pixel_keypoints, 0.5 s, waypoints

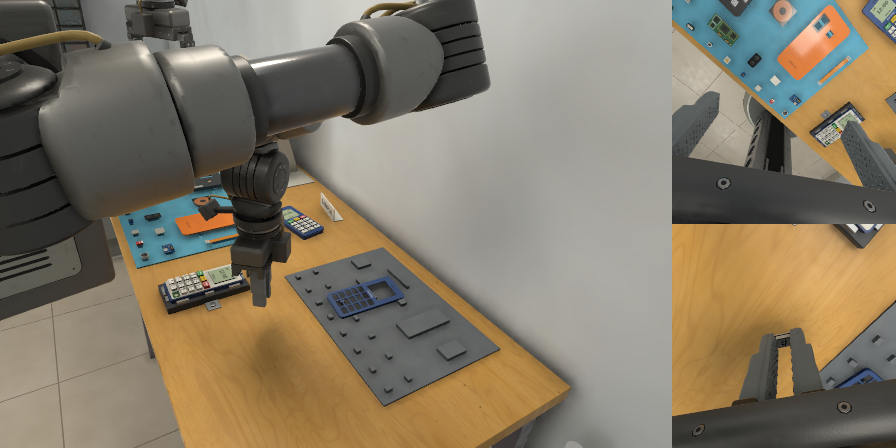R -117 111 716, -4 86 51, 17 -49 85, 13. L -323 -278 856, -6 86 51, 89 27 -36, 110. Base. Camera 1384, 5 -86 -51

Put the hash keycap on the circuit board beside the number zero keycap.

R343487548353588549352574540 L321176500 B500500500
